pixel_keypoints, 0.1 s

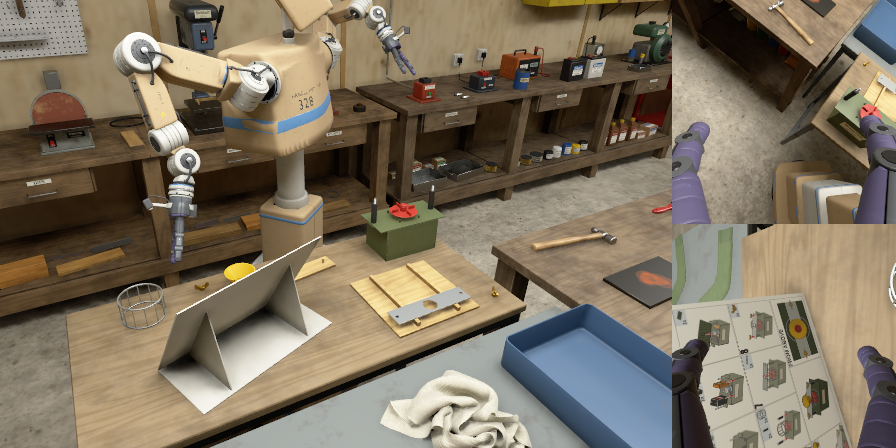R -391 81 1225, -4 99 -13, -37 11 92, 126, tips 0 -75 146, 0 74 147. L 273 -576 1891, 53 85 0, -38 23 -90, 126, tips 0 75 146, 0 -74 147. Base. Camera 924, 1 -87 -49

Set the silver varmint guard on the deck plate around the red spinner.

R336486524329557529321553522t500499500i500500500 L554231500 B500500500
